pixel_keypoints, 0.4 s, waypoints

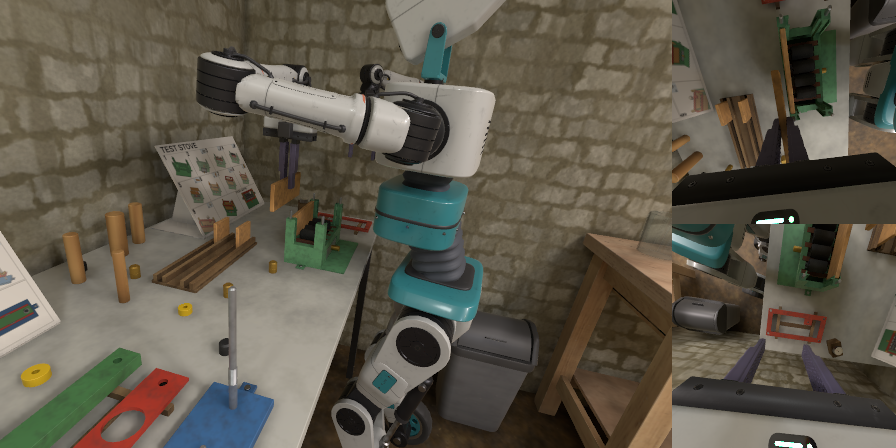R 90 -240 1143, -10 93 34, -97 -17 19, 68. L -130 -108 874, -11 94 34, 97 18 -19, 11. Base. Camera 430, 10 -93 -34

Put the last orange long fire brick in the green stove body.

R529343500 L499359551499425550492424548 B500500500
